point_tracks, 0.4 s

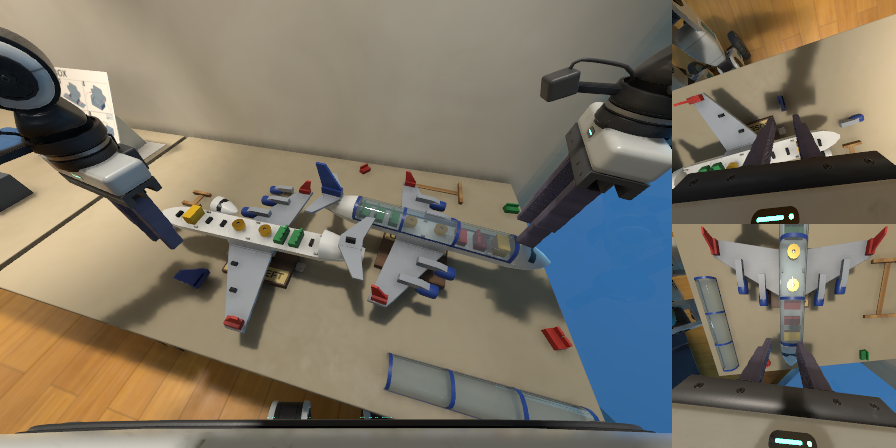R 312 4 361, 0 66 75, 49 -65 57, 45. L -311 23 406, -1 65 76, -92 -31 26, 33. Base. Head 0 49. Camera 475, 0 -66 -75
0: (592.5, 161.0, 0.271)
1: (528.3, 239.7, 0.342)
2: (528.3, 212.9, 0.380)
10: (114.3, 183.6, 0.315)
11: (152.9, 230.9, 0.413)
12: (174.1, 240.4, 0.400)
base: (0.000, 0.000, 0.000)
head: (-0.001, 0.851)

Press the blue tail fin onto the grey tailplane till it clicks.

0: (592.3, 161.0, 0.271)
1: (528.2, 239.7, 0.343)
2: (528.2, 212.9, 0.380)
10: (135.3, 213.0, 0.350)
11: (165.0, 251.8, 0.446)
12: (187.6, 258.4, 0.436)
head: (-0.002, 0.851)
